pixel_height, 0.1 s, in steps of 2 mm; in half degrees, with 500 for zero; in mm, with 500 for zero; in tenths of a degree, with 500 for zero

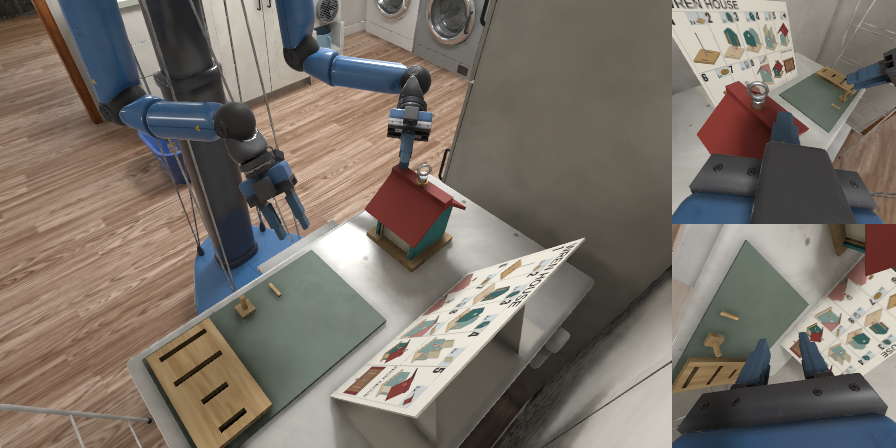R -77 586 528, 46 77 -45, 89 -44 15, 42. L 160 552 696, -17 36 -92, -98 1 19, 0. Base. Camera 1605, 1 74 68, 100 -2 0

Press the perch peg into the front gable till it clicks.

R273238501479479510500 L403164522503500501500 B500500500
